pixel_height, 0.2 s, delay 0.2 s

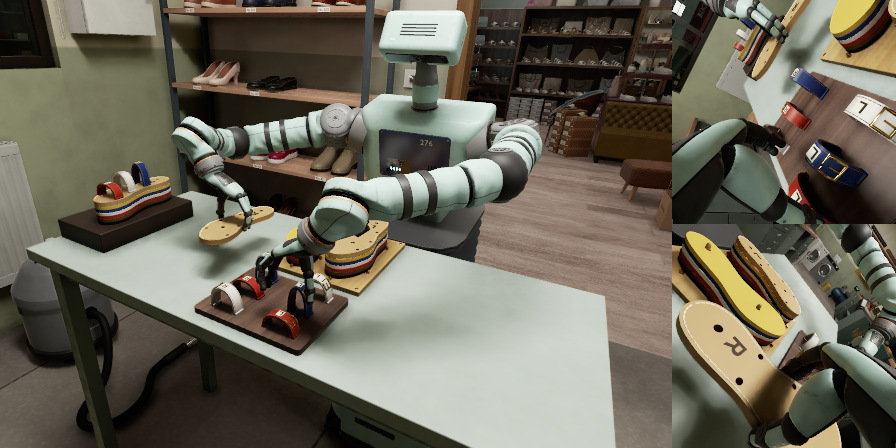R -220 376 871, -2 100 -4, 87 0 -50, 63, tips 13 2 105, 18 77 105, 3 79 105. L -72 398 622, -8 99 -13, 87 1 -50, 78, tips 13 6 104, 18 -85 105, 3 -85 105. Base. Camera 473, 1 40 92, 100 -3 0

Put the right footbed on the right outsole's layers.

R278214103500500498486t501520498i499486500m500492500 L280313043498500501501i500500500m500500500 B500500500
